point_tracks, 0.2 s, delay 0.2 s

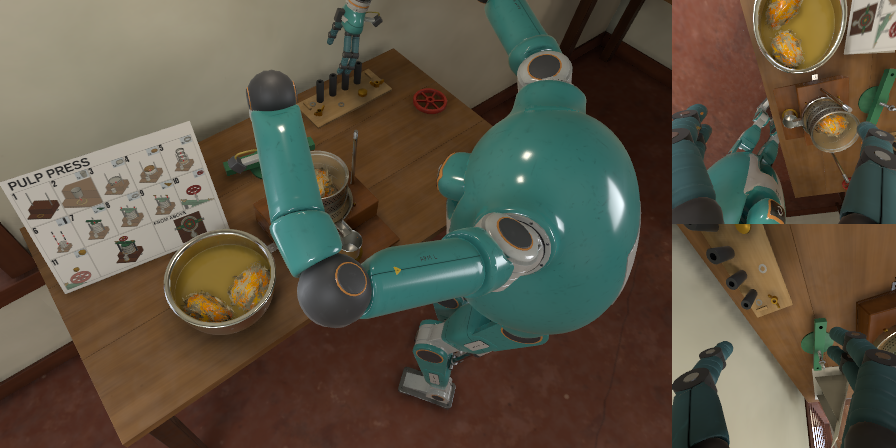R 6 -458 1345, -31 57 76, 30 82 -50, 108, tips 0 -67 146, 12 58 147, -12 57 147. L -98 -55 913, -2 56 83, -38 -77 51, 126, tips 0 88 137, 12 -87 139, -12 -87 139. Base. Camera 1104, 2 -56 -83
0: (351.9, 14.7, 1.254)
1: (330.2, 39.3, 1.377)
2: (344.3, 69.7, 1.313)
3: (0.000, -0.067, 0.146)
4: (0.012, 0.058, 0.147)
5: (-0.012, 0.057, 0.147)
10: (276.7, 148.7, 0.813)
11: (269.3, 165.1, 0.950)
12: (294.8, 224.0, 0.875)
13: (0.000, 0.088, 0.137)
14: (0.012, -0.087, 0.139)
15: (-0.012, -0.087, 0.139)
base: (0.000, 0.000, 0.000)

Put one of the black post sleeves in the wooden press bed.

0: (343.0, 28.3, 1.353)
1: (321.1, 51.6, 1.463)
2: (326.4, 73.5, 1.411)
3: (0.000, -0.051, 0.146)
4: (0.012, 0.041, 0.147)
5: (-0.012, 0.038, 0.147)
10: (276.8, 148.4, 0.813)
11: (269.4, 164.9, 0.950)
12: (294.9, 223.8, 0.875)
13: (0.000, 0.087, 0.138)
14: (0.012, -0.086, 0.139)
15: (-0.012, -0.086, 0.138)
